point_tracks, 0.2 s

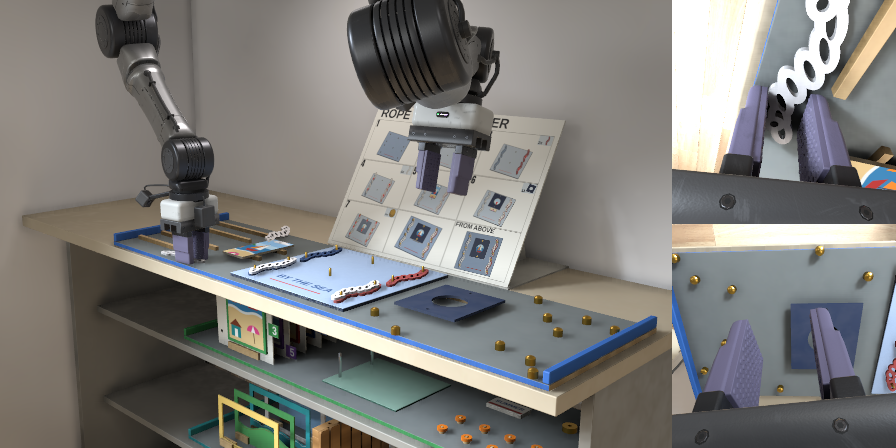R 140 -53 1108, -15 99 1, -80 -13 58, 36. L -260 54 1519, 0 98 22, 61 -18 78, 24. Base. Camera 415, 0 -97 -22
0: (455.5, 92.1, 1.106)
1: (460.4, 184.8, 1.091)
2: (423.0, 180.4, 1.124)
10: (187.9, 187.6, 1.492)
11: (199.7, 250.6, 1.536)
12: (181.5, 255.7, 1.501)
base: (0.000, 0.000, 0.000)

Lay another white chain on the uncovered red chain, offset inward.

0: (455.5, 92.2, 1.107)
1: (460.4, 184.8, 1.092)
2: (423.0, 180.4, 1.124)
10: (187.9, 187.5, 1.492)
11: (194.9, 252.0, 1.526)
12: (186.6, 254.3, 1.511)
